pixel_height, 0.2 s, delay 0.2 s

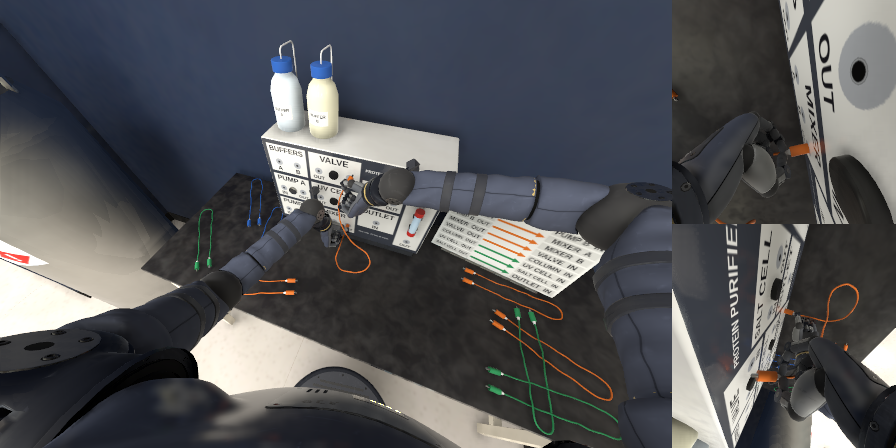R 14 440 475, -70 17 70, 16 98 -9, 0, tips 18 38 106, 24 51 108, 7 45 63, -10 43 56, -22 42 51. L 40 671 483, 85 50 17, 52 -86 -3, 0, tips 15 -39 105, 20 -52 108, 7 -45 63, -10 -43 56, -22 -42 51. Base. Head 11 52. Camera 762, 0 78 62, 100 0 0

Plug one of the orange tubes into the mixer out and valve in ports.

R340189322t500509495i497493495m500500501r500499500l500500500 L346233092500500500500t503493497i501508496m500500499r500500500l500500500 B500500500
